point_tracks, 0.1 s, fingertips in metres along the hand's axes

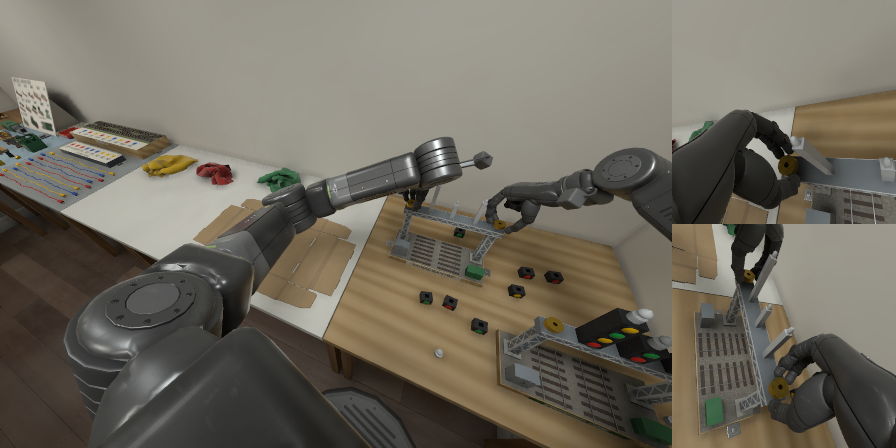R 399 -2 554, -2 70 72, -44 -65 62, 26, tips 14 26 124, 24 67 125, 5 66 125, -10 42 58, -22 41 52. L 206 -60 620, 12 65 75, 11 74 -67, 25, tips 15 -26 124, 24 -65 125, 7 -68 125, -10 -43 56, -22 -42 51. Base. Head 40 43. Camera 588, -5 -69 -73
0: (531.5, 181.0, 0.468)
1: (508.5, 228.5, 0.540)
2: (491.7, 216.1, 0.568)
3 thumb: (0.014, 0.026, 0.124)
4 index: (0.024, 0.067, 0.125)
5 middle: (0.005, 0.066, 0.125)
6 ring: (-0.010, 0.042, 0.058)
7 little: (-0.022, 0.041, 0.052)
10: (417.6, 163.4, 0.530)
11: (414.0, 206.8, 0.605)
12: (408.4, 195.5, 0.635)
13 thumb: (0.015, -0.026, 0.124)
14 index: (0.024, -0.065, 0.125)
15 middle: (0.007, -0.068, 0.125)
16 ring: (-0.010, -0.043, 0.056)
17 little: (-0.022, -0.042, 0.051)
base: (0.000, 0.000, 0.000)
head: (0.700, 0.757)

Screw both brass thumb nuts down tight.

0: (531.0, 181.4, 0.470)
1: (508.7, 228.3, 0.543)
2: (490.3, 216.7, 0.569)
3 thumb: (0.014, 0.025, 0.124)
4 index: (0.024, 0.068, 0.125)
5 middle: (0.006, 0.067, 0.125)
6 ring: (-0.010, 0.042, 0.060)
7 little: (-0.022, 0.040, 0.055)
10: (418.5, 164.3, 0.531)
11: (415.0, 207.1, 0.606)
12: (407.6, 196.3, 0.636)
13 thumb: (0.015, -0.027, 0.123)
14 index: (0.024, -0.066, 0.125)
15 middle: (0.007, -0.067, 0.125)
head: (0.697, 0.757)
